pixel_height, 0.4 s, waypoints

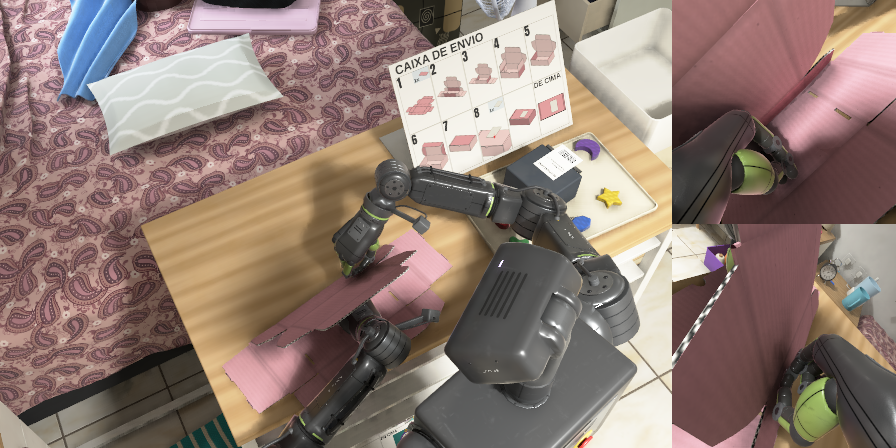R -21 1314 821, 0 100 0, -76 0 -65, 0, tips 17 41 106, 19 50 107, 7 44 65, -10 41 58, -21 40 52. L -21 1334 707, -7 98 17, 44 18 -88, 0, tips 13 -57 118, 20 -38 119, 5 -39 119, -10 -43 56, -22 -42 51. Base. Camera 1347, -4 81 58, 100 5 0

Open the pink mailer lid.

R347256041500500500500t502514491i503487492m500501498r499501499l500501499 L359327000498499500500t505491495i500500501m500501500r500500500l501501500 B500500500
